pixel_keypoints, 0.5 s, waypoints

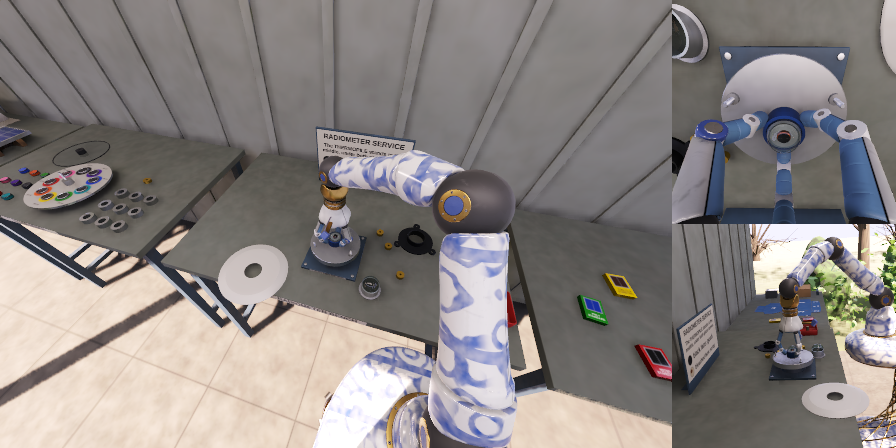R -2 44 754, 1 67 74, -69 -53 49, 41, tips 0 -29 146, 25 14 146, -25 14 146. Base. Head 17 48. Camera 672, 0 -67 -74

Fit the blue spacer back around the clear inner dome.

R498479502506529498491510504t500497500i503501500m497502500 B500500500 E499500
